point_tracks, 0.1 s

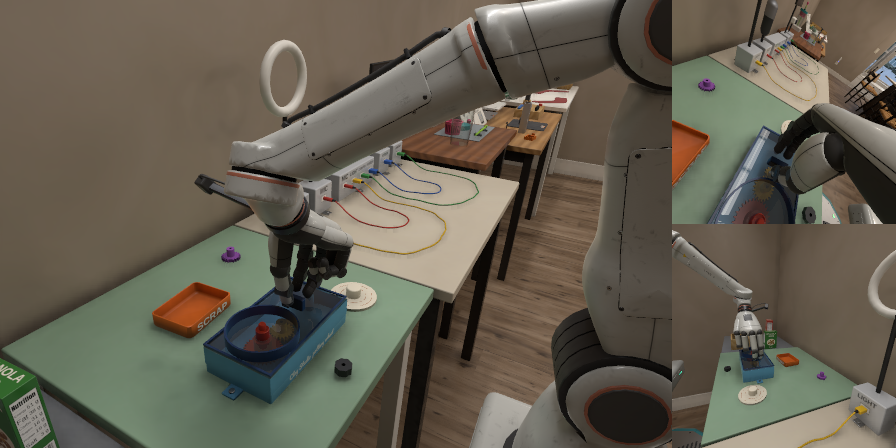R -70 114 769, -13 88 46, 51 -34 79, 21, tips 21 45 177, 33 88 178, 9 88 178, -14 58 93, -30 56 84. Camera 527, 4 -90 -43
0: (301.4, 228.2, 0.714)
1: (287.3, 294.5, 0.752)
2: (301.4, 283.6, 0.785)
3: (0.021, 0.045, 0.177)
4: (0.033, 0.088, 0.178)
5: (0.009, 0.088, 0.178)
6: (-0.014, 0.058, 0.093)
7: (-0.030, 0.056, 0.084)

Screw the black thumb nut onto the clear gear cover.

0: (304.4, 220.5, 0.701)
1: (290.3, 288.6, 0.739)
2: (304.6, 277.8, 0.772)
6: (-0.014, 0.057, 0.094)
7: (-0.030, 0.055, 0.085)
